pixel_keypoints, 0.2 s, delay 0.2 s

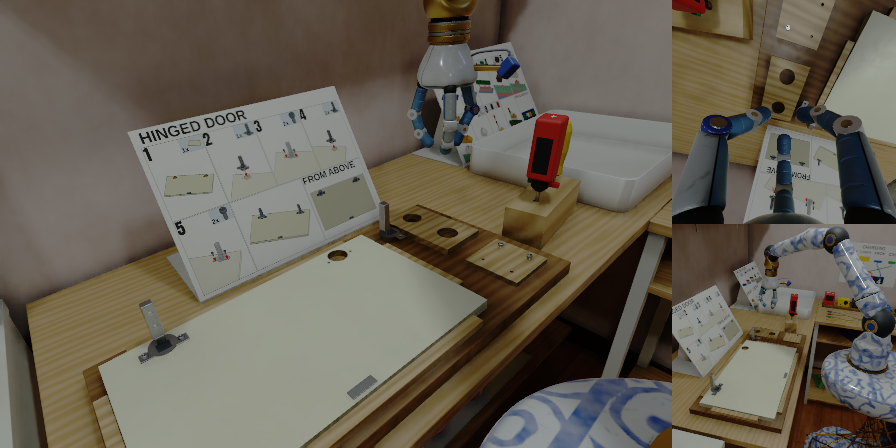R 177 -137 663, 8 87 49, -90 27 -33, 34, tips 0 -26 147, 22 13 146, -21 12 146. Base. Camera 416, -9 -87 -48

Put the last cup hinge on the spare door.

R579291518589394527567409505t500500500i500500500m499500500
